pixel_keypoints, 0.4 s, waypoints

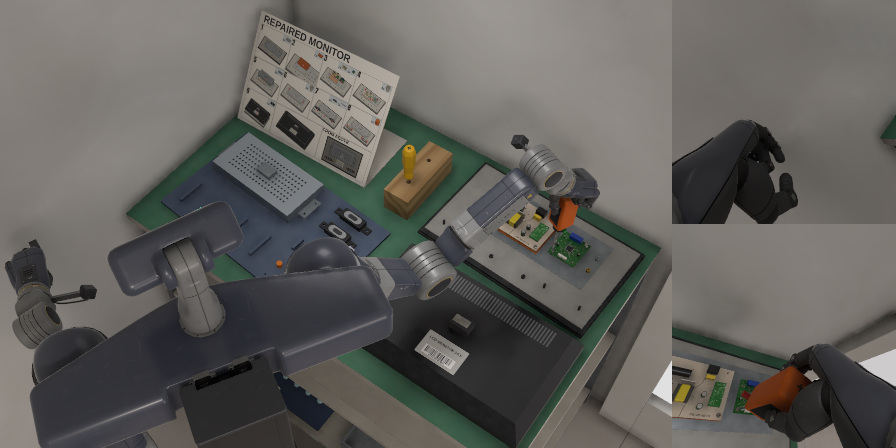R 490 -41 1778, 5 60 80, 87 -42 26, 35, tips 17 20 125, 23 71 126, 5 70 125, -10 43 56, -22 42 51. L -611 88 1744, -18 6 98, 34 94 1, 6, tips 17 -32 107, 18 -62 108, 6 -43 74, -10 -40 66, -21 -39 59. Base. Camera 1643, -5 -59 -81

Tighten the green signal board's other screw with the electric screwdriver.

R739411496721472497736461495t501541484i498478493m500481492r499500499l500500500 L198560500210570500206552500 B500500500
